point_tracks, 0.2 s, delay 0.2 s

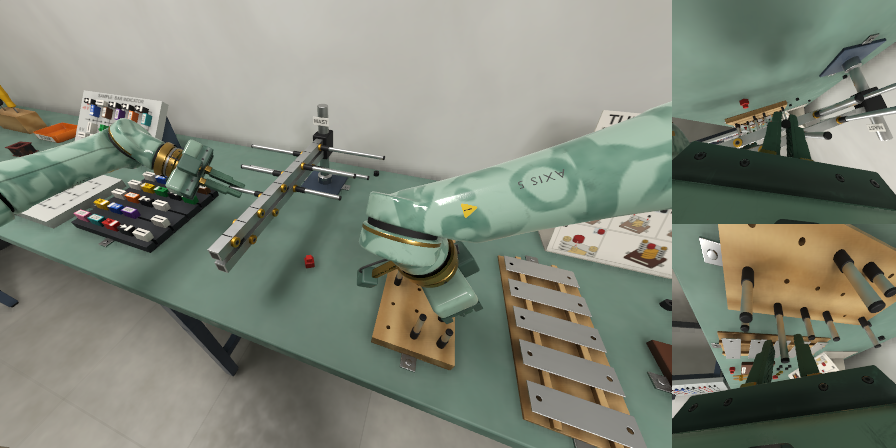R 186 112 378, 57 53 63, -17 -67 72, 28. L -221 -77 551, 86 37 37, 29 -92 25, 9. Base. Head 17 43. Camera 433, 0 -73 -68
0: (429.9, 262.6, 0.303)
1: (464.3, 310.5, 0.361)
2: (447.9, 282.7, 0.396)
10: (178.1, 164.2, 0.507)
11: (238.9, 182.8, 0.554)
12: (233.9, 194.3, 0.547)
base: (0.000, 0.000, 0.000)
head: (0.299, 0.750)

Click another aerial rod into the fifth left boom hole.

0: (429.8, 262.6, 0.303)
1: (464.2, 310.5, 0.361)
2: (447.7, 282.7, 0.396)
10: (181.9, 164.9, 0.506)
11: (241.7, 185.4, 0.552)
12: (238.2, 193.4, 0.547)
